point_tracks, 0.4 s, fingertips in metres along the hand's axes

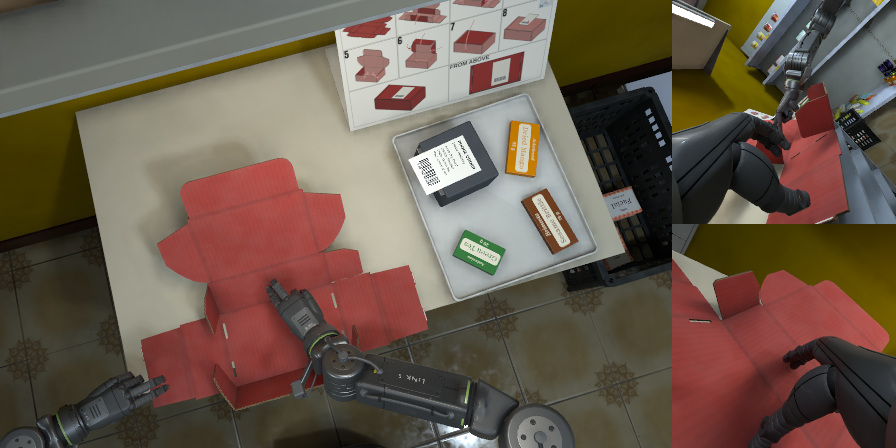R -89 156 1016, -20 -5 98, -58 -80 -16, 81, tips 13 -9 102, 20 89 104, 6 90 105, -8 34 55, -18 33 50. L -324 294 956, 48 -10 87, -73 51 46, 48, tips 13 -9 105, 20 -70 106, 5 -70 105, -8 -34 56, -18 -33 50. Base. Camera 1052, 0 -21 -98
0: (295.8, 321.2, 0.899)
1: (303.1, 327.2, 1.024)
2: (271.2, 285.4, 1.008)
3 thumb: (0.013, -0.009, 0.102)
4 index: (0.020, 0.089, 0.104)
5 middle: (0.006, 0.090, 0.105)
6 ring: (-0.008, 0.034, 0.055)
7 little: (-0.018, 0.033, 0.050)
10: (90.9, 419.1, 0.851)
11: (139.4, 397.8, 0.972)
12: (161.7, 383.4, 0.940)
13 thumb: (0.013, -0.009, 0.105)
14 index: (0.020, -0.070, 0.106)
15 middle: (0.005, -0.070, 0.105)
16 ring: (-0.008, -0.034, 0.056)
17 little: (-0.018, -0.033, 0.050)
base: (0.000, 0.000, 0.000)

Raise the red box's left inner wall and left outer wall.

0: (296.9, 322.2, 0.905)
1: (303.5, 327.3, 1.031)
2: (272.0, 285.8, 1.013)
3 thumb: (0.016, -0.015, 0.100)
4 index: (0.020, 0.089, 0.105)
6 ring: (-0.008, 0.034, 0.056)
7 little: (-0.017, 0.033, 0.049)
10: (92.0, 429.1, 0.899)
11: (146.6, 401.5, 1.013)
12: (161.8, 389.7, 0.971)
16 ring: (-0.009, -0.033, 0.056)
17 little: (-0.018, -0.032, 0.049)
